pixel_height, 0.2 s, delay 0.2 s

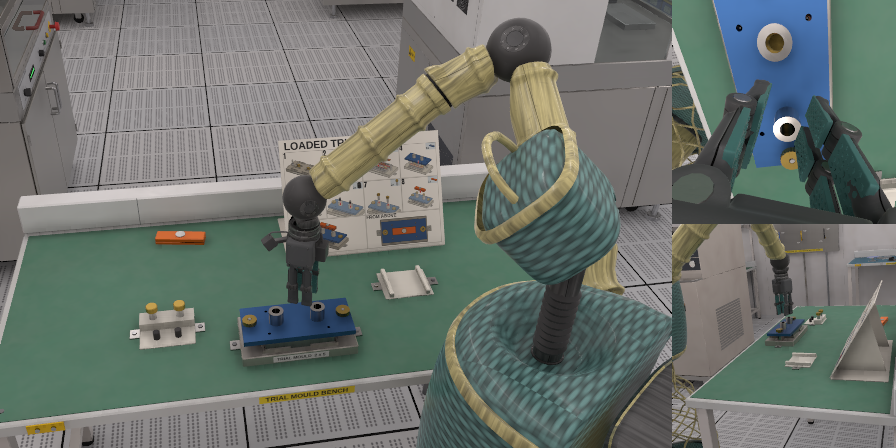R -41 985 1209, -1 100 -1, 23 1 97, 34. Base. Camera 1122, 2 56 83, 100 -3 0

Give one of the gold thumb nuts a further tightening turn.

R320288135501419500500 B500500500
